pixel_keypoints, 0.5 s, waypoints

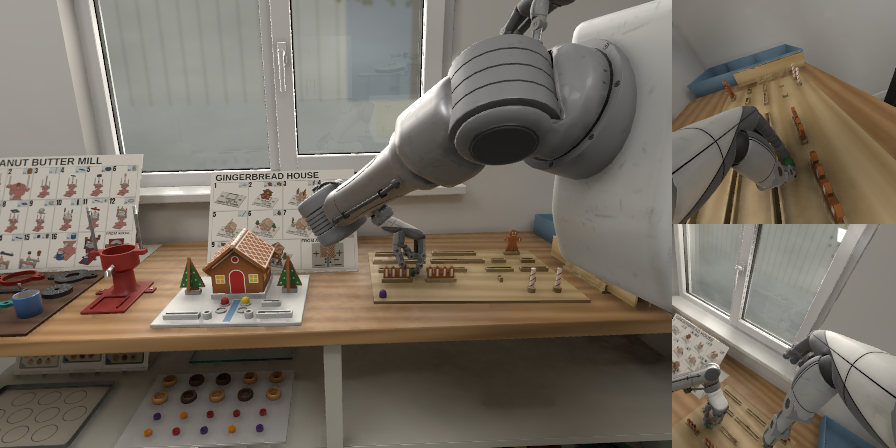R 385 -372 853, -28 88 38, -20 -44 87, 104, tips 9 -10 133, 25 112 135, 7 113 135, -11 113 131. L 200 119 1043, 7 100 -7, -100 6 -5, 4, tips 16 -35 134, 17 -63 135, 7 -47 78, -11 -44 69. Base. Camera 1281, -2 -96 -27

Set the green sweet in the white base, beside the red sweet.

R702152500 L569479488570548488576547488t501487496i502511496m500500495r500499494 B500500500
